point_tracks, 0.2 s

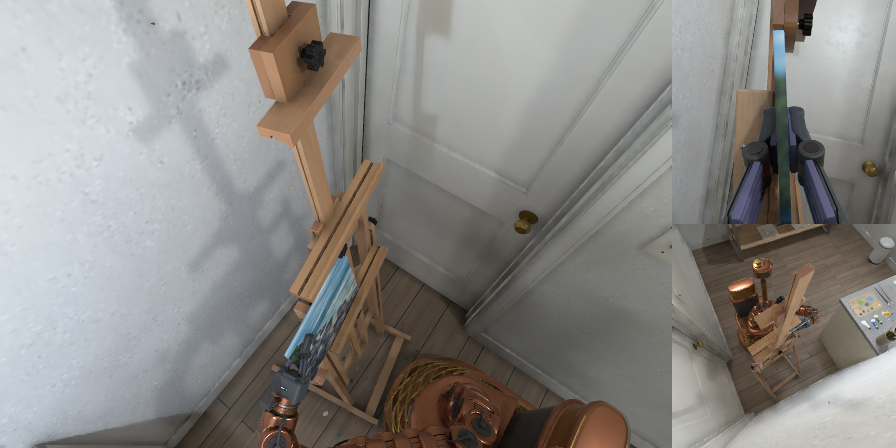R -70 259 874, 30 -95 2, 87 27 -42, 4. Camera 2033, -3 -50 -87
0: (287.5, 389.2, 0.871)
1: (299.4, 335.8, 0.879)
2: (308.4, 340.0, 0.869)

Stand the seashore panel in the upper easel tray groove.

0: (289.0, 396.8, 0.839)
1: (304.1, 342.5, 0.843)
2: (311.7, 346.6, 0.835)
